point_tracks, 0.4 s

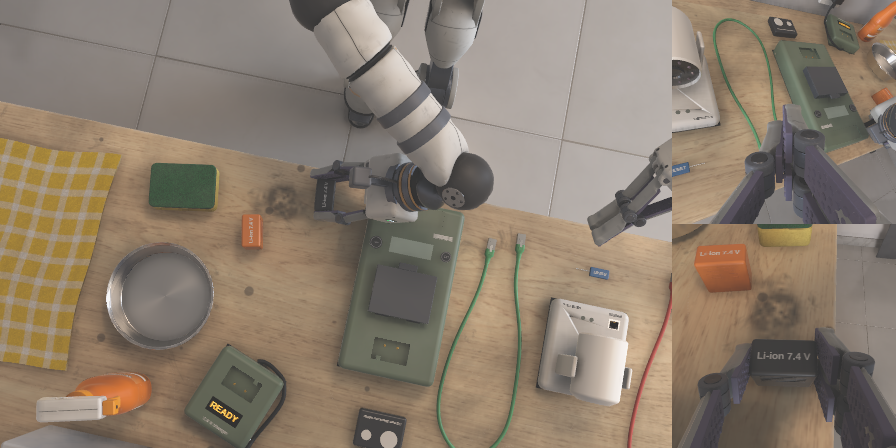R -11 -41 971, -72 4 69, 8 -99 14, 46. L 328 5 821, -65 55 52, -75 -55 -37, 0. Camera 990, 0 -14 -99
0: (392.0, 187.9, 0.888)
1: (325.3, 217.1, 0.967)
2: (329.0, 172.1, 0.976)
10: (696.9, 169.2, 0.758)
11: (599.7, 222.8, 0.817)
12: (609.7, 231.7, 0.825)

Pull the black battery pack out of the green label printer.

0: (392.0, 187.9, 0.888)
1: (324.7, 225.5, 0.965)
2: (329.6, 163.9, 0.978)
10: (697.0, 169.0, 0.758)
11: (599.8, 222.7, 0.817)
12: (609.8, 231.6, 0.824)
